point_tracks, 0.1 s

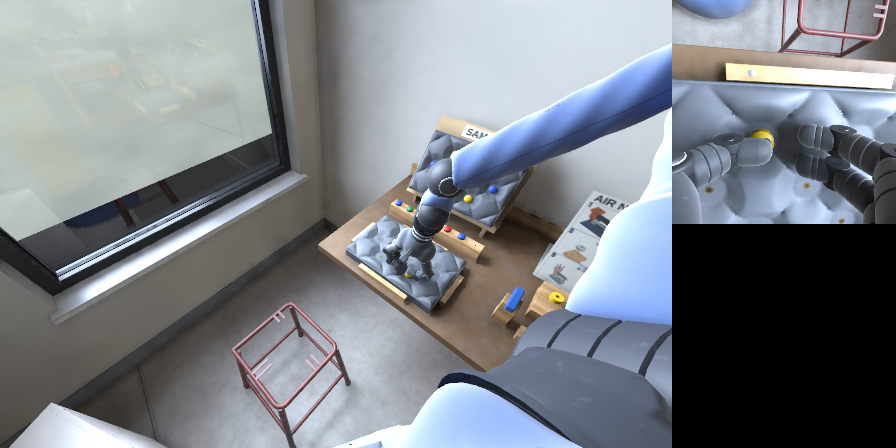R 214 143 879, -8 64 76, -72 -57 40, 21, tips 0 -22 155, 15 21 160, -15 22 160. Base. Head -25 44. Camera 766, 0 -71 -70
0: (414.1, 246.2, 0.788)
1: (408.0, 272.2, 0.871)
2: (397.4, 264.1, 0.887)
3: (0.000, -0.022, 0.155)
4: (0.015, 0.021, 0.160)
5: (-0.015, 0.022, 0.160)
base: (0.000, 0.000, 0.000)
head: (-0.435, 0.776)

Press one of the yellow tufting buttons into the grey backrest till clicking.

0: (413.8, 247.0, 0.792)
1: (407.6, 272.9, 0.876)
2: (396.8, 264.4, 0.892)
3: (0.000, -0.024, 0.160)
4: (0.015, 0.022, 0.160)
